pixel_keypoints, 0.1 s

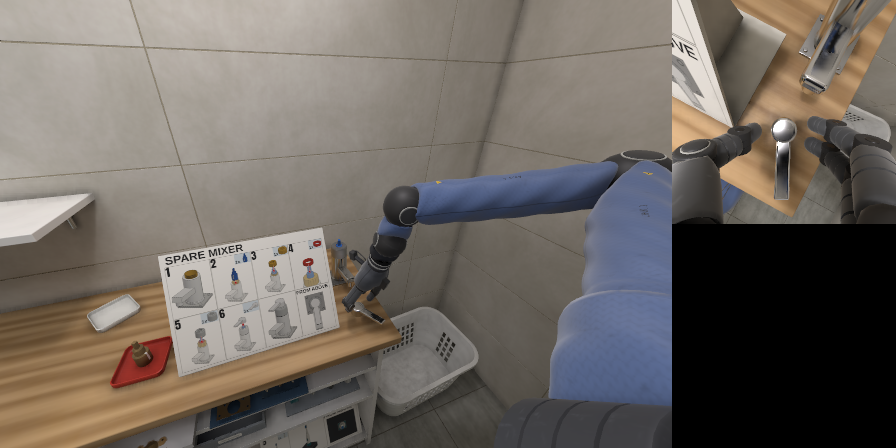R 71 232 743, -21 73 65, 72 -34 61, 58, tips 0 -41 177, 15 40 178, -15 39 178. Base. Camera 616, 0 -88 -48

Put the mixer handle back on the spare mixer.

R533586516513627518528609510t500505500i500495500m500496500 B500500500
